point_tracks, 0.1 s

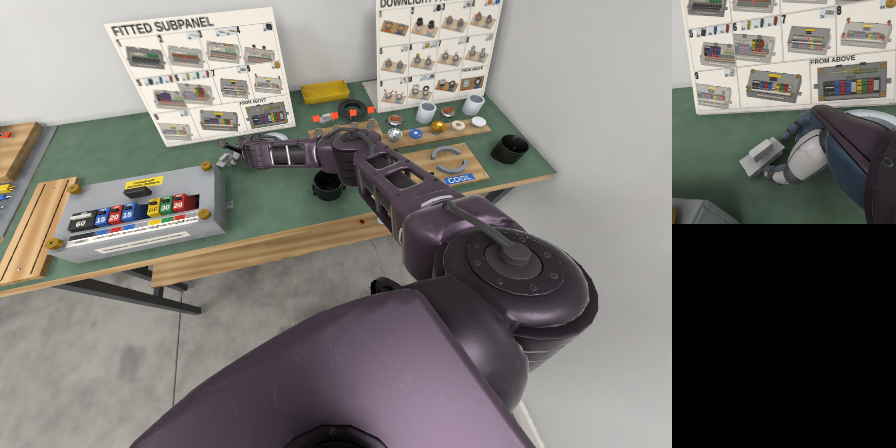R -318 -206 691, -73 31 61, 2 -88 47, 28, tips 13 12 104, 12 67 105, 5 36 62, -8 34 55, -18 32 50. Base. Camera 1375, 0 -47 -88
0: (251.6, 134.9, 0.618)
1: (230.2, 162.0, 0.680)
2: (233.8, 150.5, 0.702)
3: (0.013, 0.012, 0.104)
4: (0.012, 0.067, 0.105)
5: (0.005, 0.036, 0.062)
6: (-0.008, 0.034, 0.055)
7: (-0.018, 0.032, 0.050)
base: (0.000, 0.000, 0.000)

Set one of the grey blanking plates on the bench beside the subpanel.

0: (252.0, 134.6, 0.615)
1: (230.4, 162.3, 0.677)
2: (234.3, 150.0, 0.701)
3: (0.011, 0.009, 0.104)
4: (0.013, 0.069, 0.105)
6: (-0.008, 0.033, 0.055)
